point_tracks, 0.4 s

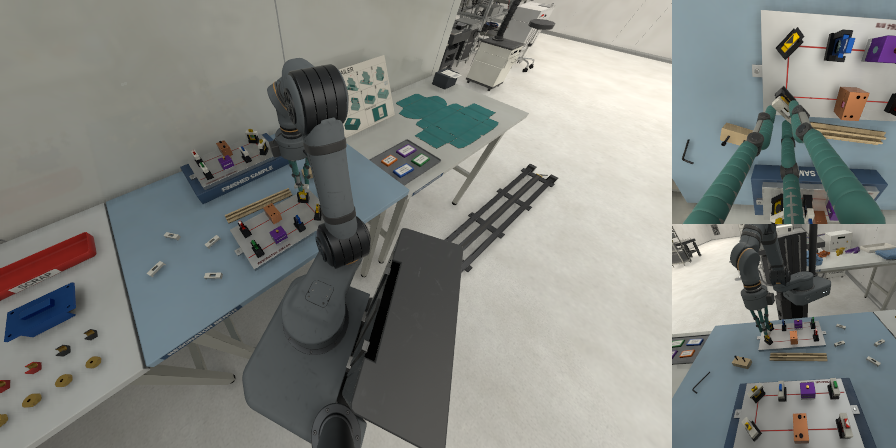R -123 -144 797, 0 58 82, -10 81 -57, 25. Base. Camera 665, 0 -58 -81
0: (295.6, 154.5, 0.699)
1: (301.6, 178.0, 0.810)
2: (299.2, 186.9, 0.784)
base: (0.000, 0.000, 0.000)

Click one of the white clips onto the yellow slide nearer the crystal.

0: (295.9, 156.8, 0.708)
1: (301.6, 180.5, 0.816)
2: (299.6, 187.8, 0.795)
